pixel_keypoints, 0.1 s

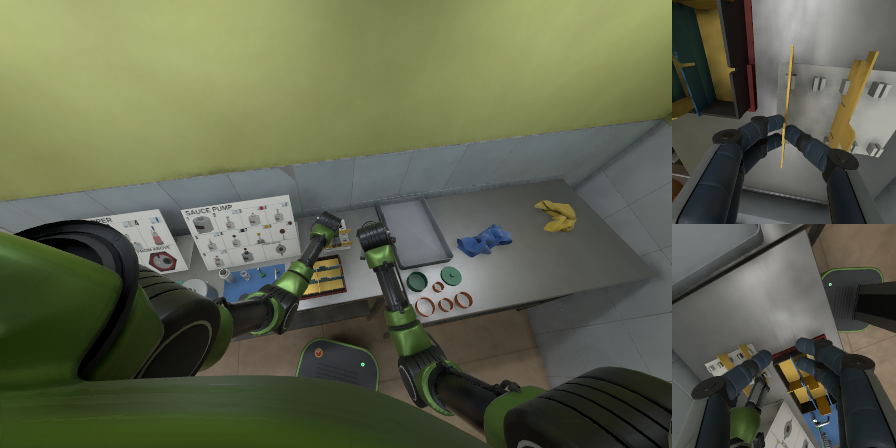R 115 100 850, 0 54 84, -16 83 -54, 26, tips 0 -22 145, 12 21 146, -12 21 146. L 3 81 1030, 18 61 78, -15 -76 63, 0, tips 0 8 145, 12 -7 147, -12 -7 147. Base. Camera 970, 0 -54 -84

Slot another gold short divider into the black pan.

R533514500t500500500i500500500m500501500 L495501499t500475484i500520489m500520489 B500500500
